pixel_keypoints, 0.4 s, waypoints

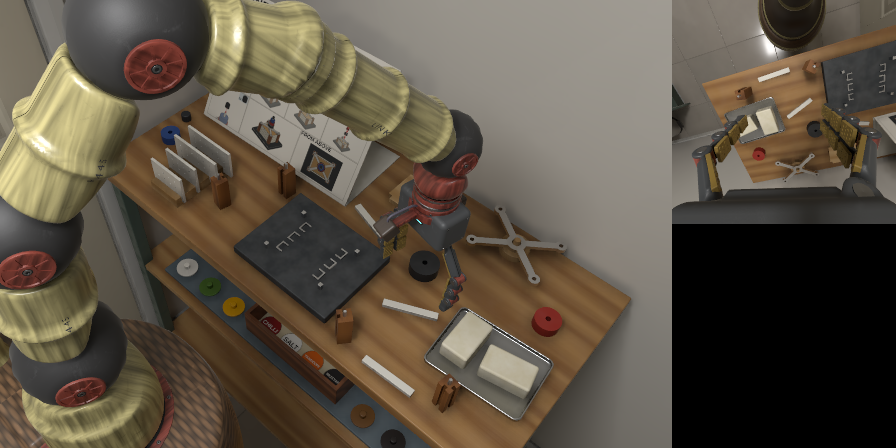R 126 78 1038, -4 63 78, -58 -65 50, 114. Base. Camera 1081, 3 -62 -78

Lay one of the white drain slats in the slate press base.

R589512551588609560570553536 B500500500
